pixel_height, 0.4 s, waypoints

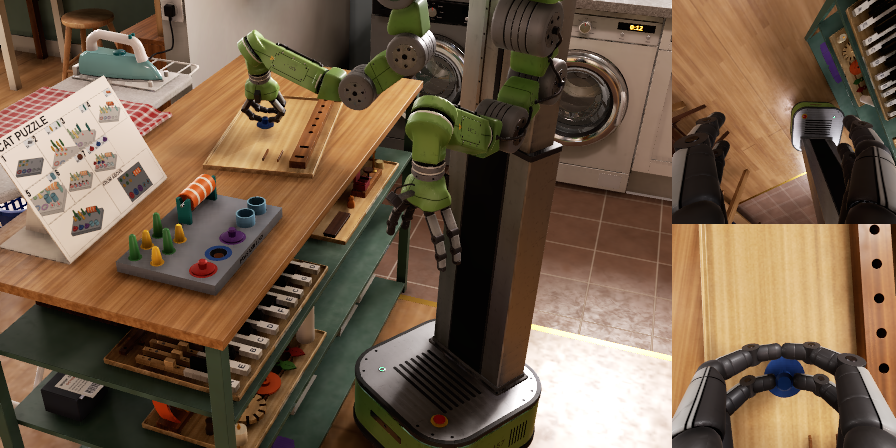R -192 964 2134, 7 94 34, 98 0 -20, 0, tips 18 -8 130, 18 4 130, -18 16 130, -18 -16 130. L 170 840 1287, 0 100 0, -58 0 82, 126, tips 18 74 147, 18 -74 147, -18 -74 147, -18 74 147. Base. Camera 1016, 0 53 85, 100 -1 0

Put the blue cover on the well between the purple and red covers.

R248107091499480499500t500501499i500497498m500497499r500503499 B500500500
